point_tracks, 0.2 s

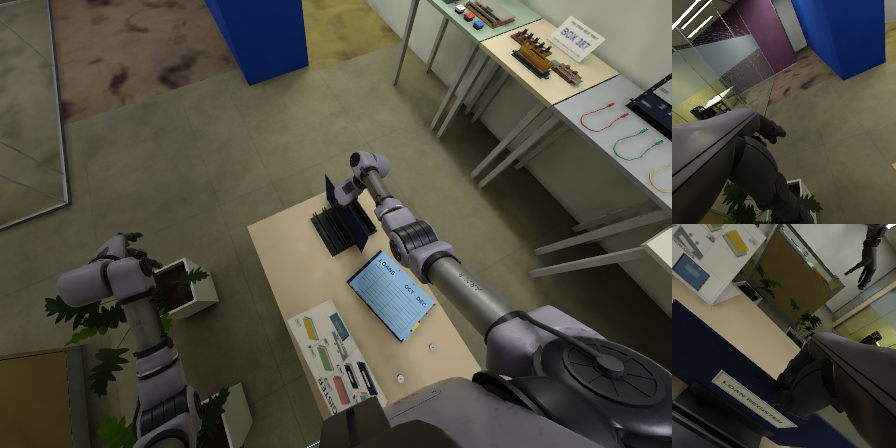R 36 -72 908, -5 27 96, -86 47 -18, 0, tips 14 38 124, 21 50 125, 5 50 124, -12 42 56, -28 39 51. L -556 80 671, 0 22 98, 70 70 -16, 96, tips 15 12 123, 26 -105 124, 5 -106 125, -16 -106 122, -40 -102 103. Base. Camera 1820, 0 -36 -93
0: (347.4, 192.8, 0.793)
1: (346.4, 203.8, 0.910)
2: (342.0, 206.1, 0.906)
3: (0.014, 0.038, 0.124)
4: (0.021, 0.050, 0.125)
5: (0.005, 0.050, 0.124)
6: (-0.012, 0.042, 0.056)
7: (-0.028, 0.039, 0.051)
10: (105.0, 245.4, 0.553)
11: (156.7, 264.7, 0.662)
12: (134.1, 236.4, 0.680)
13: (0.015, 0.012, 0.123)
14: (0.026, -0.105, 0.124)
15: (0.005, -0.106, 0.125)
16: (-0.016, -0.106, 0.122)
17: (-0.040, -0.102, 0.103)
base: (0.000, 0.000, 0.000)

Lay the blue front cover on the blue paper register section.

0: (347.7, 189.3, 0.772)
1: (346.6, 201.0, 0.889)
2: (342.2, 203.3, 0.886)
3: (0.021, 0.076, 0.103)
4: (0.019, 0.028, 0.115)
5: (0.005, 0.034, 0.115)
6: (-0.011, 0.041, 0.056)
7: (-0.027, 0.039, 0.051)
10: (104.9, 245.2, 0.553)
11: (156.7, 264.6, 0.661)
12: (134.1, 236.3, 0.680)
